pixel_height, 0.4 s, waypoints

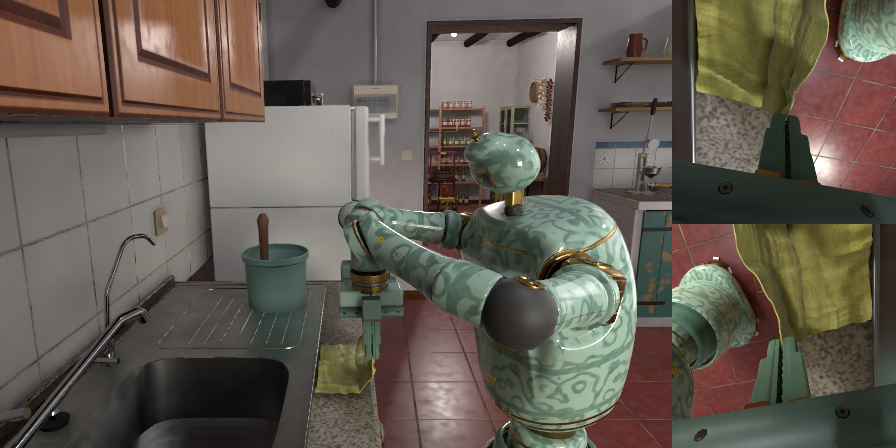R 63 399 971, 1 100 0, -100 1 2, 2. L 59 398 811, 3 100 -1, 100 -3 -3, 1. Camera 475, 0 20 98, 100 2 0

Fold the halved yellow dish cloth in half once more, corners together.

R344322065500500480498 L343356066500500480499
